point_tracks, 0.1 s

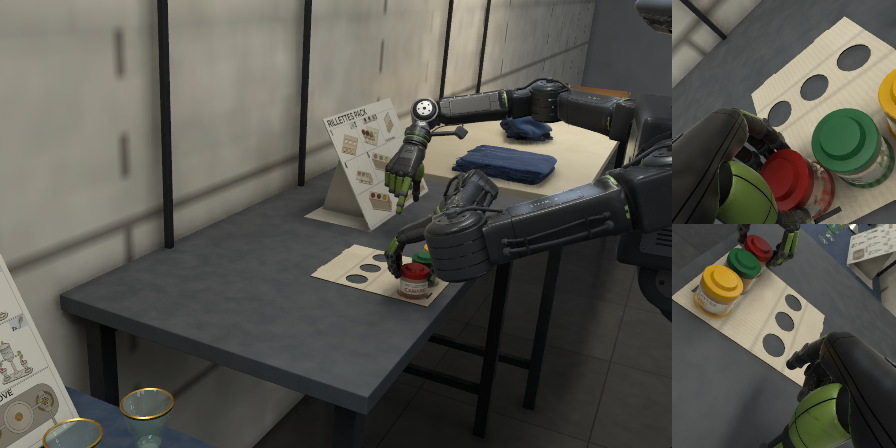R 170 -50 1664, -5 94 34, -46 28 -84, 66, tips 15 -10 124, 15 99 125, 6 44 75, -10 40 67, -22 39 60. L 158 97 1401, -7 94 34, 89 21 -40, 51, tips 15 -13 124, 21 -79 125, 4 -79 125, -12 -72 121, -28 -75 109. Base. Camera 1427, 5 -94 -34
0: (410.8, 153.1, 1.623)
1: (413.1, 197.6, 1.700)
2: (399.5, 206.8, 1.627)
3: (0.015, -0.010, 0.124)
4: (0.015, 0.099, 0.125)
5: (0.006, 0.044, 0.075)
6: (-0.010, 0.040, 0.067)
7: (-0.022, 0.039, 0.060)
10: (420.0, 214.9, 1.361)
11: (430.4, 275.5, 1.387)
12: (397.1, 267.2, 1.416)
13: (0.015, -0.013, 0.124)
14: (0.021, -0.079, 0.125)
15: (0.004, -0.079, 0.125)
16: (-0.012, -0.072, 0.121)
17: (-0.028, -0.075, 0.109)
base: (0.000, 0.000, 0.000)

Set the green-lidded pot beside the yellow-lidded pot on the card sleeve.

0: (406.2, 157.0, 1.595)
1: (407.5, 202.9, 1.665)
2: (396.2, 210.6, 1.607)
3: (0.015, 0.003, 0.125)
4: (0.015, 0.087, 0.121)
7: (-0.021, 0.039, 0.060)
10: (419.7, 214.9, 1.361)
11: (431.2, 275.7, 1.386)
12: (395.9, 266.9, 1.417)
13: (0.015, -0.010, 0.124)
14: (0.021, -0.082, 0.125)
15: (0.004, -0.082, 0.125)
16: (-0.012, -0.075, 0.121)
17: (-0.028, -0.078, 0.109)
